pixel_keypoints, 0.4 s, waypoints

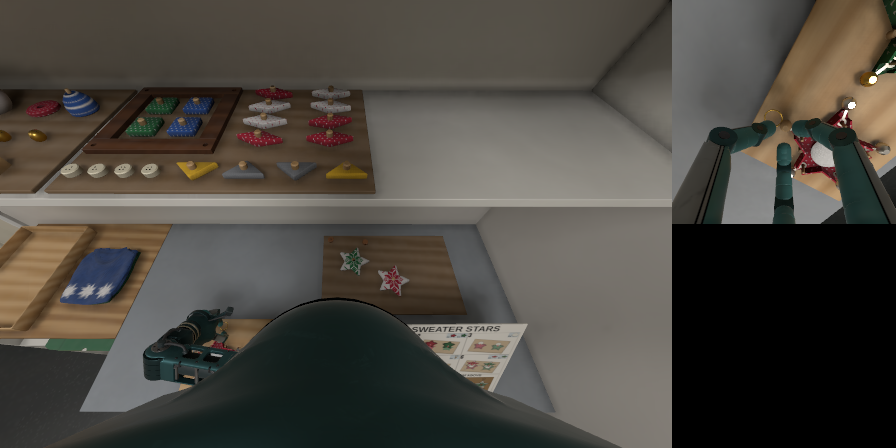R -393 355 745, 0 48 88, -1 88 -48, 23, tips 0 -20 152, 17 10 152, -17 10 152. Base. Camera 877, 0 -56 -83

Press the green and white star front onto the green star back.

R361653494383644498379670492t500499500i501501500m499501500 B500500500
